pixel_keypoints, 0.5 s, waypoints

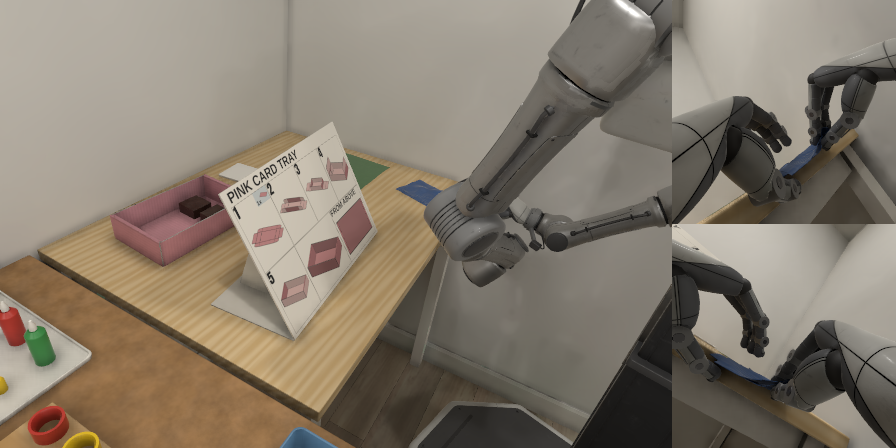R 390 -46 1273, -77 12 62, -36 -90 -27, 0, tips 17 41 135, 23 55 136, 6 53 136, -11 51 132. L 340 -20 1230, -9 -6 99, -3 100 5, 45, tips 14 -20 134, 25 -81 136, 7 -82 135, -11 -82 131. Base. Camera 630, 7 -84 -54

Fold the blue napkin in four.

R677465500635481501633468499t503524490i498485494m500493497r500501500 L639489499621501499622470499t500498500i499503499m500501499r500504500 B500500500
